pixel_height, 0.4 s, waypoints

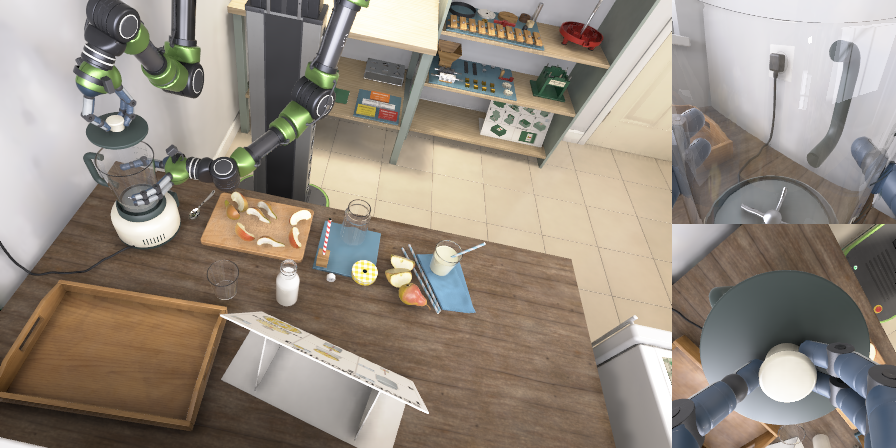R -442 668 790, 0 100 -1, 64 0 77, 23, tips 0 -20 144, 12 19 146, -12 21 146. L -427 822 745, -86 0 -51, -51 0 86, 110, tips 0 62 145, 12 -67 147, -12 -64 147. Base. Camera 1010, 10 78 62, 99 -12 0

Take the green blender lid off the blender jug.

R125115276501506500485t500531485i500474488m500472488 L144177188500500500516t500514500i500492500m500490500
